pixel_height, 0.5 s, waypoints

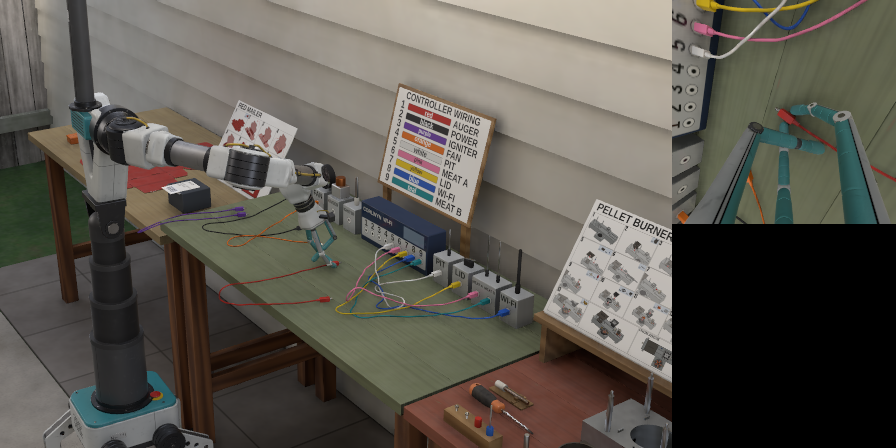R -12 1313 2765, 39 91 15, -85 42 -33, 46, tips 0 53 154, 15 9 200, -15 9 200. Base. Camera 1330, 0 40 92, 100 0 0

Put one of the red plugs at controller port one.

R333259017501501500478i492495500m508496500 B501501500
